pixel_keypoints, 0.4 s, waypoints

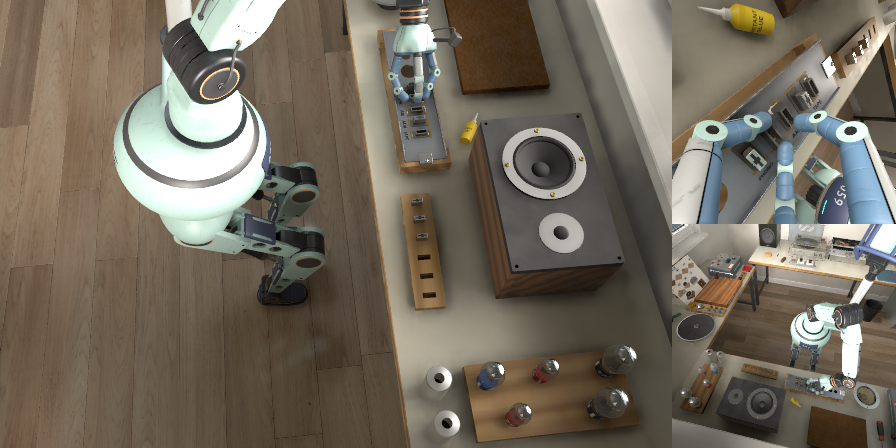R 175 -282 1396, 7 93 36, -85 25 -46, 29, tips 0 -23 146, 17 10 145, -21 14 147. Base. Camera 1202, -2 -43 -90

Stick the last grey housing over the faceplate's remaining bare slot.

R576226505585308504570312506t500502500i500500501m503497499 B500500500
